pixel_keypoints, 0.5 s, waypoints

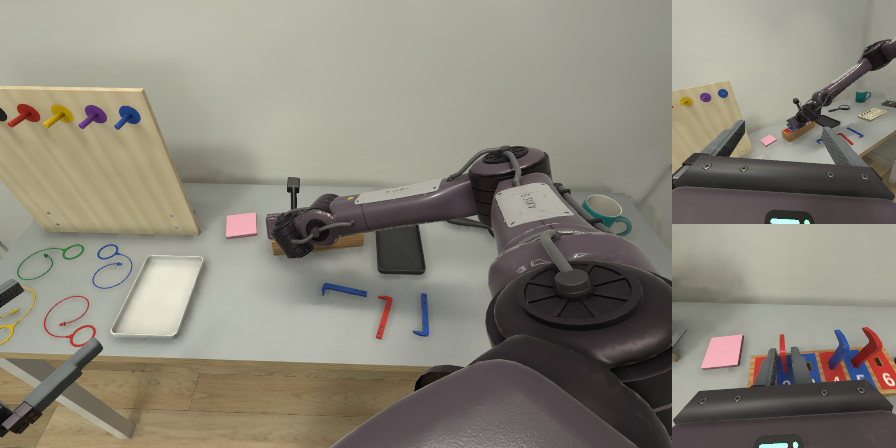R -100 -18 856, -12 -18 98, 99 -10 10, 19. L -316 106 397, 46 -59 66, 85 50 -14, 110. Camera 689, 0 -69 -73

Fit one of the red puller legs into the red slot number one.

R457500497453487498461485496 L109800501257692501170596500
